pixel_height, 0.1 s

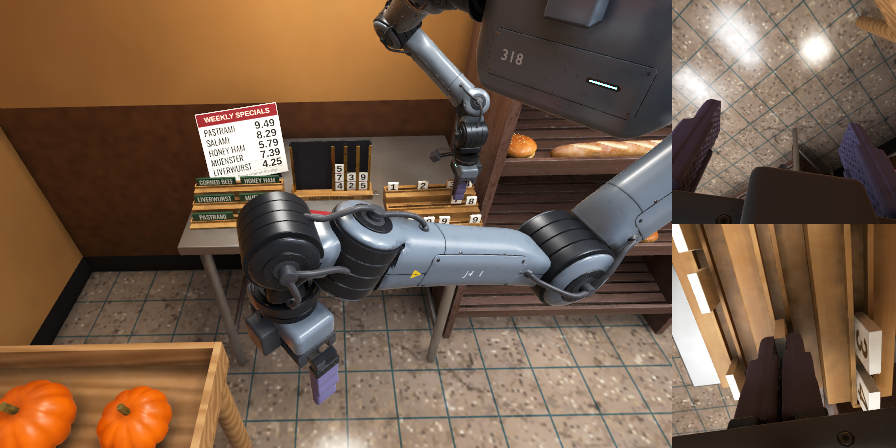R 357 778 977, 0 100 0, -5 0 100, 7. L -56 466 260, 0 100 0, -65 0 76, 94. Base. Camera 857, -1 68 74, 100 2 0

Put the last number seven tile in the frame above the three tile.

R455183117500500500493 L296358392 B500500500
